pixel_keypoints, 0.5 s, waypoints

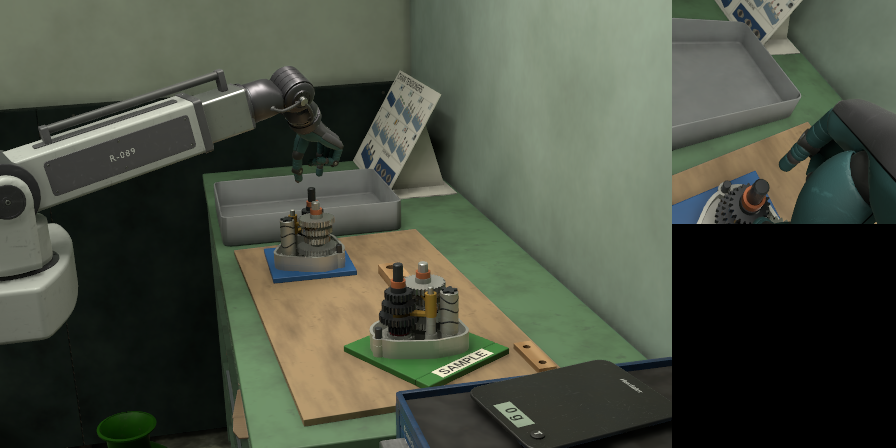R -53 -104 1915, -18 88 44, 68 -21 70, 24, tips 15 18 122, 15 77 123, 6 36 86, -9 32 78, -18 32 70. Base. Camera 695, -4 -95 -31

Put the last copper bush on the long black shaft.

R464308484453403468480393479t500477500i500521497m500500500r500499499l501501500 B500500500
